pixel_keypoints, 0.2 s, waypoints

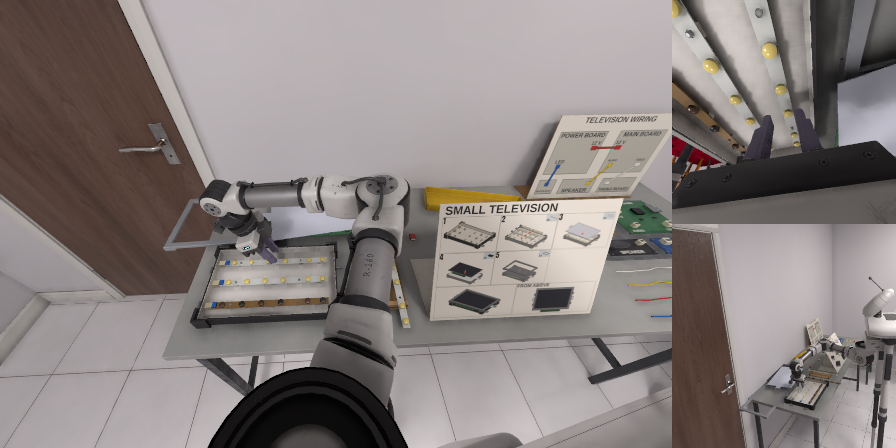R -180 85 704, 36 64 68, -5 -72 69, 31. Base. Camera 625, 0 -70 -72

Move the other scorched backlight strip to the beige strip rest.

R417503441435561445438534457
